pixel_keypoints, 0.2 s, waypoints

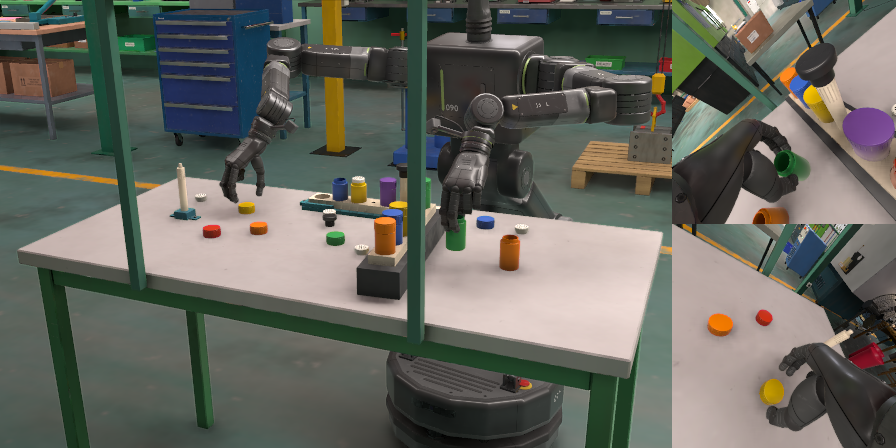R -221 -74 1963, 3 94 33, -81 22 -55, 55, tips 15 12 124, 24 82 125, 6 82 126, -10 40 66, -22 39 60. L 237 -4 1575, 3 94 33, 47 -31 83, 32, tips 15 -23 124, 23 -70 125, 6 -70 125, -10 -41 57, -22 -41 52. Base. Camera 632, -3 -94 -34

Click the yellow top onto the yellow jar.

R407383500424449501396459499t500500500i500500500m500500500r500500500l500500500 L628382520629465516623473524t502482495i499508498m500510497r500500500l500499498 B500500500
